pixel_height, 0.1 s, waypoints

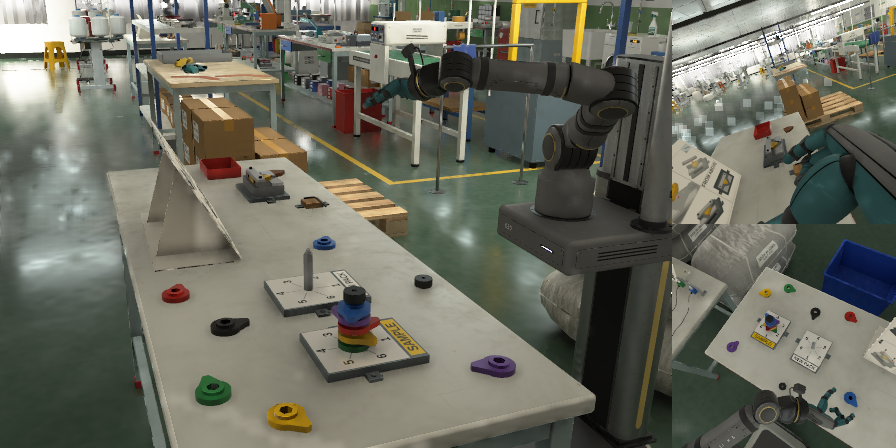R 71 233 1484, -89 46 8, 11 3 99, 46, tips 12 -1 104, 13 80 106, 5 36 62. Base. Camera 585, 0 32 95, 100 0 0

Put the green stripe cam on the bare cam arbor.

R359117321501466491499t500500500i500500499m500500500
